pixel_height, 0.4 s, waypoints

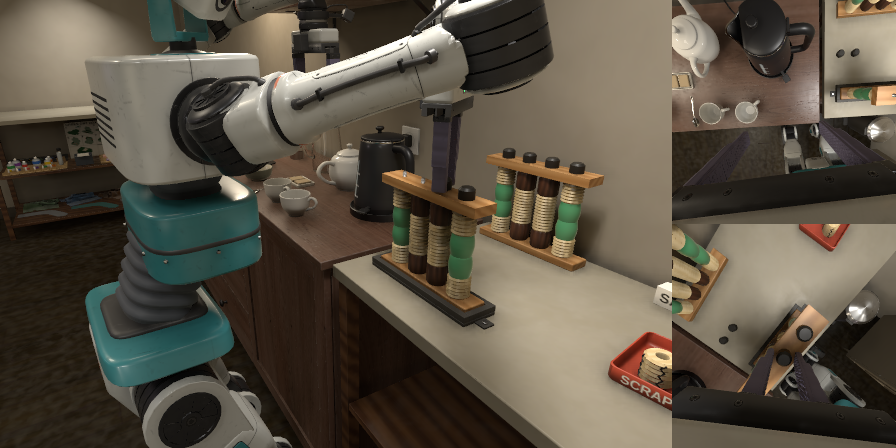R 182 220 743, 0 100 0, -51 0 -86, 37. L -48 129 1065, 0 100 0, 56 0 -83, 128. Base. Camera 443, -1 37 93, 100 2 0

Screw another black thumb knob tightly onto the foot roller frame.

R443181223500393500500 L316106314 B500500500
